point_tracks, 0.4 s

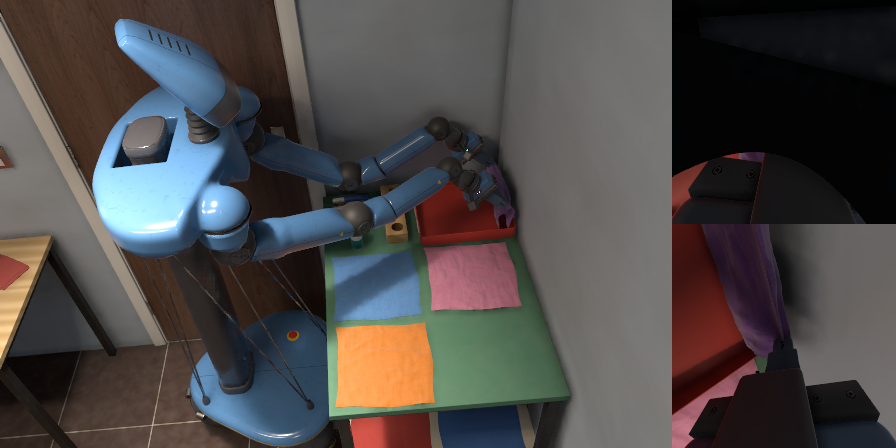R 505 -67 1886, 80 41 43, 60 -59 -54, 2. L 498 -204 2029, 80 41 43, 60 -59 -54, 3. Base. Camera 2217, -11 -71 -69
0: (473.5, 183.7, 1.834)
1: (498.7, 203.2, 1.892)
2: (504.1, 198.8, 1.880)
10: (461.3, 143.2, 1.977)
11: (490.2, 158.1, 2.023)
12: (485.1, 162.7, 2.035)
base: (0.000, 0.000, 0.000)

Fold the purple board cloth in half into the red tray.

0: (470.1, 187.3, 1.842)
1: (494.2, 207.3, 1.902)
2: (499.6, 203.2, 1.891)
10: (458.2, 146.4, 1.986)
11: (486.2, 162.0, 2.034)
12: (480.7, 166.5, 2.047)
